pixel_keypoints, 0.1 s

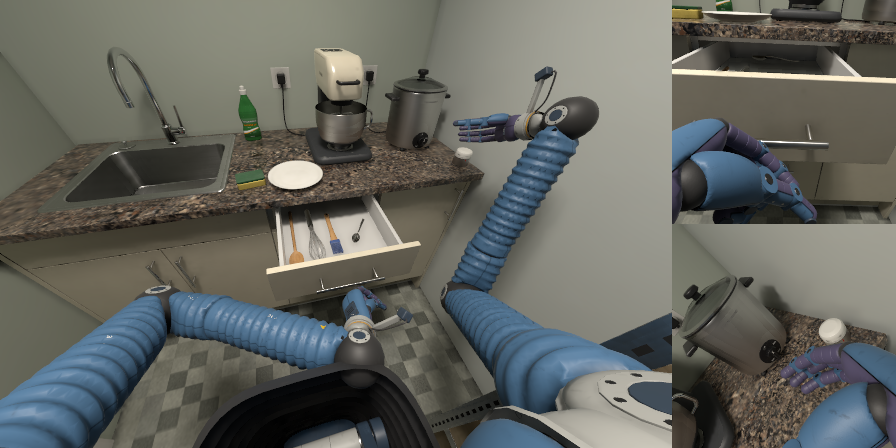R 367 -284 660, -82 -17 55, 57 -18 80, 116, tips 15 -27 139, 23 111 142, 6 111 142, -11 111 137. L 115 215 606, 58 26 78, 56 57 -60, 3, tips 17 -29 144, 15 -60 142, 6 -34 81, -8 -32 70. Camera 1361, 2 -73 -68

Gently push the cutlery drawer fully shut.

R673350501620349501625360501 L517615530541618530537611521t499505498i500500500m500500501r500500500
